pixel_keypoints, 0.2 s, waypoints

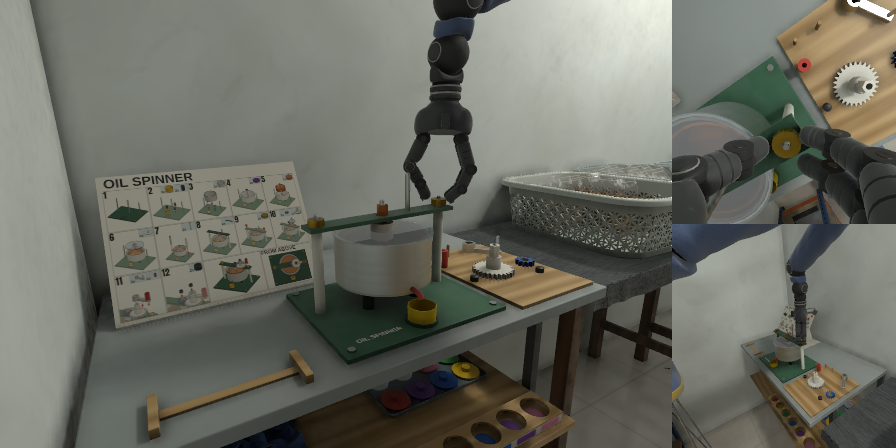R 211 -68 799, -1 97 23, 99 5 -16, 28, tips 0 -26 176, 15 24 178, -15 24 178. Base. Camera 353, -4 -97 -25

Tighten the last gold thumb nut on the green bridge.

R606360502592449488609449511t500500500i500500499m500500500 B500500500
